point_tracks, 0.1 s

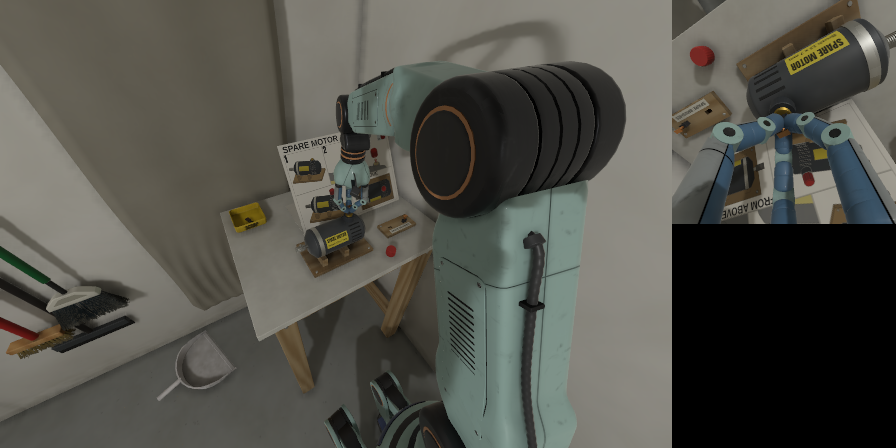R 38 -49 642, -2 73 69, -88 -33 33, 2, tips 0 -9 146, 7 4 147, -9 5 147. Base. Head -32 43. Camera 558, 0 -73 -68
0: (351.0, 168.6, 0.560)
1: (351.7, 207.2, 0.639)
2: (344.7, 204.8, 0.646)
3: (0.000, -0.009, 0.146)
4: (0.007, 0.004, 0.147)
5: (-0.009, 0.005, 0.147)
base: (0.000, 0.000, 0.000)
head: (-0.560, 0.751)

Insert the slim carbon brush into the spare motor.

0: (350.8, 170.6, 0.564)
1: (351.3, 208.6, 0.643)
2: (345.0, 206.5, 0.650)
3: (0.000, -0.006, 0.145)
4: (0.004, 0.002, 0.145)
5: (-0.005, 0.003, 0.144)
